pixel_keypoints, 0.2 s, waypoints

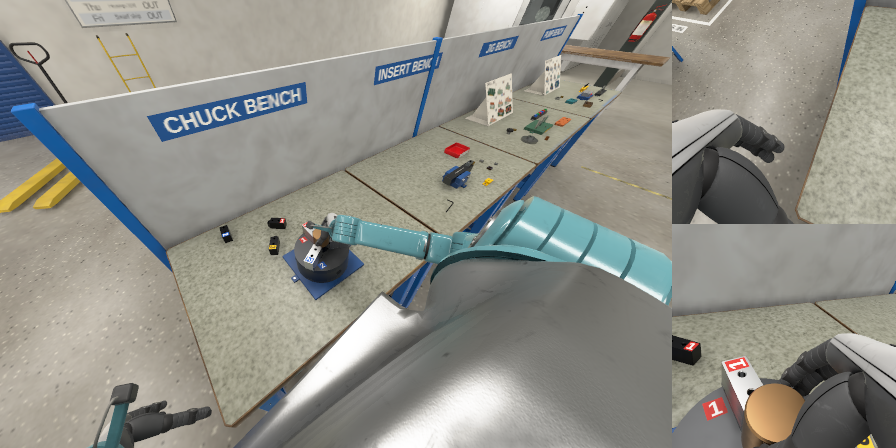R -50 38 769, -46 53 71, 23 -70 67, 52, tips 15 11 125, 22 78 125, 4 78 126. L -276 331 395, 41 31 86, 91 -24 -35, 96, tips 15 12 123, 21 -106 124, 4 -106 125. Base. Head -45 47. Camera 743, 0 -69 -73

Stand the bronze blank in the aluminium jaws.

R501486499481529494487502504t500498500i500502500m500502500 L252834499 B500500500 E501500
